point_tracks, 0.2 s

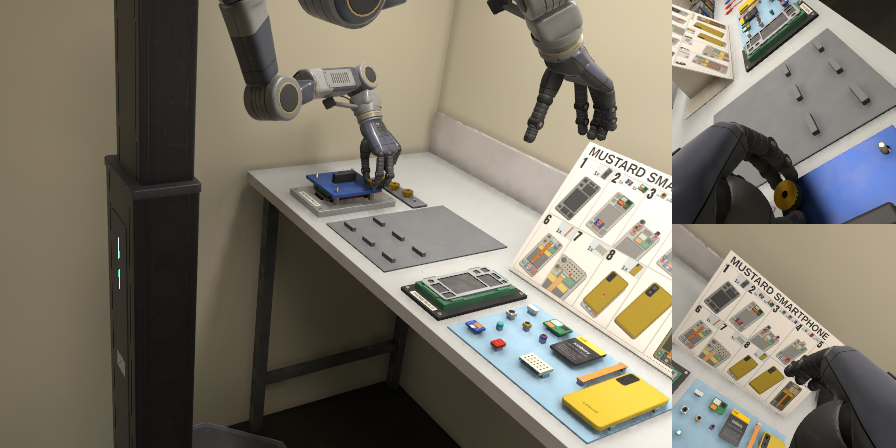R 327 -135 1082, -10 90 42, 85 -14 51, 96, tips 15 -12 123, 21 106 124, 4 106 125, -13 107 122, -28 104 102. L 84 -100 1715, -11 90 42, -57 -40 72, 24, tips 14 -27 124, 24 -65 125, 6 -67 124, -10 -43 56, -22 -42 51. Base. Camera 679, 10 -90 -42
0: (578.4, 48.5, 1.032)
1: (530.1, 133.5, 1.053)
2: (585.5, 127.8, 1.112)
3: (0.015, -0.012, 0.123)
4: (0.021, 0.106, 0.124)
5: (0.004, 0.106, 0.125)
6: (-0.013, 0.107, 0.122)
7: (-0.028, 0.104, 0.102)
10: (378.2, 130.6, 1.665)
11: (365.7, 176.5, 1.731)
12: (377.2, 183.4, 1.699)
13: (0.014, -0.027, 0.124)
14: (0.024, -0.065, 0.125)
15: (0.006, -0.067, 0.124)
16: (-0.010, -0.043, 0.056)
17: (-0.022, -0.042, 0.051)
base: (0.000, 0.000, 0.000)

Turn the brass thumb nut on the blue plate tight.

0: (578.3, 48.5, 1.032)
1: (530.1, 133.5, 1.053)
2: (585.4, 127.6, 1.112)
10: (378.4, 130.7, 1.664)
11: (363.1, 177.6, 1.723)
12: (380.2, 182.6, 1.706)
13: (0.014, -0.028, 0.124)
16: (-0.011, -0.043, 0.055)
